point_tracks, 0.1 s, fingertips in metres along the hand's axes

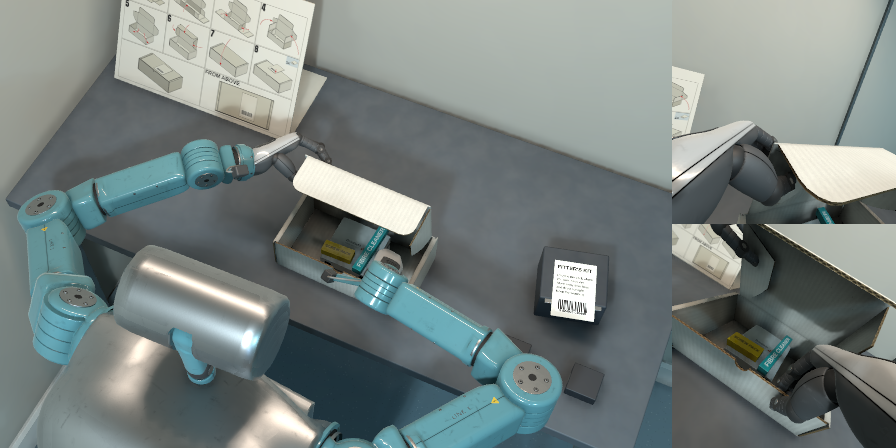R 64 116 1793, -22 50 84, 45 -71 54, 0, tips 16 40 124, 23 52 125, 4 52 124. L -23 -89 1794, 81 54 24, -46 83 -32, 5, tips 15 -41 120, 21 -59 123, 4 -63 123. Base. Camera 2454, -1 -52 -85
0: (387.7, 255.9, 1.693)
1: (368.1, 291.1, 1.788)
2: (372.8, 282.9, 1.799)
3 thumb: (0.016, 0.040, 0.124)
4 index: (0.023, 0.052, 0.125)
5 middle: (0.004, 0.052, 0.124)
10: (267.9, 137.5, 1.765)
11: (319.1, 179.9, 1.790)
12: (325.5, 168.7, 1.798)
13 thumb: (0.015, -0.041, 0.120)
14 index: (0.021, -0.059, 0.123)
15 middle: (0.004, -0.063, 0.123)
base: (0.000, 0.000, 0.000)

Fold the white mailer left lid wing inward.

0: (387.3, 259.0, 1.701)
1: (367.6, 294.4, 1.795)
2: (372.4, 286.2, 1.806)
3 thumb: (0.018, 0.065, 0.112)
4 index: (0.020, 0.037, 0.117)
5 middle: (0.005, 0.047, 0.121)
10: (269.9, 136.2, 1.767)
11: (321.7, 177.5, 1.792)
12: (326.7, 168.6, 1.799)
13 thumb: (0.016, -0.051, 0.117)
14 index: (0.021, -0.050, 0.120)
15 middle: (0.004, -0.058, 0.122)
